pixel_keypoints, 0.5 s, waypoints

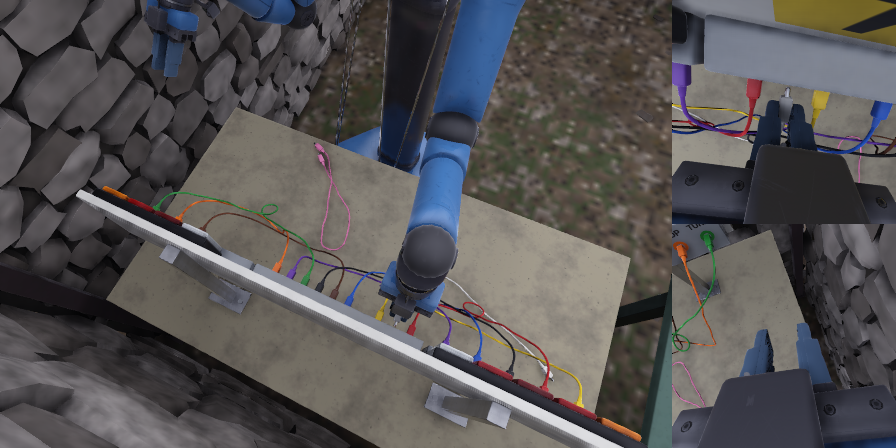R -364 -334 863, -35 79 51, -81 -53 26, 26. L 121 162 758, -4 55 83, -90 -39 21, 12. Base. Camera 1042, -5 -37 -93

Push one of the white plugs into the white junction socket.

R338176500 L572600492555637491564644494 B500500500
